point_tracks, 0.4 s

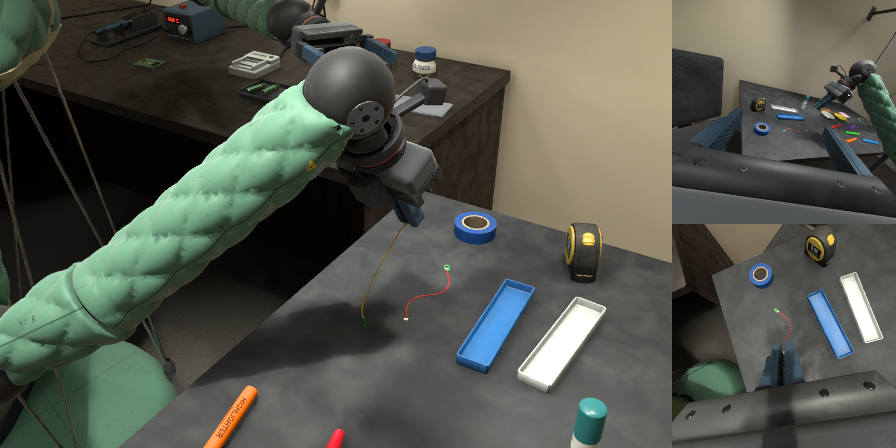R 87 -13 848, 36 54 76, 73 34 -59, 5. L 39 -257 1126, 57 49 -66, -82 23 -53, 110. Camera 587, -2 -85 -53
0: (377.2, 149.3, 0.757)
1: (400.5, 208.6, 0.856)
2: (417.1, 215.6, 0.841)
10: (317.7, 35.9, 1.205)
11: (325.9, 64.2, 1.091)
12: (391.9, 55.5, 1.160)

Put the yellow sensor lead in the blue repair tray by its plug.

0: (436.9, 143.2, 0.699)
1: (448.2, 206.4, 0.800)
2: (464.6, 211.3, 0.791)
10: (317.9, 36.1, 1.205)
11: (326.0, 64.4, 1.091)
12: (392.1, 55.6, 1.160)
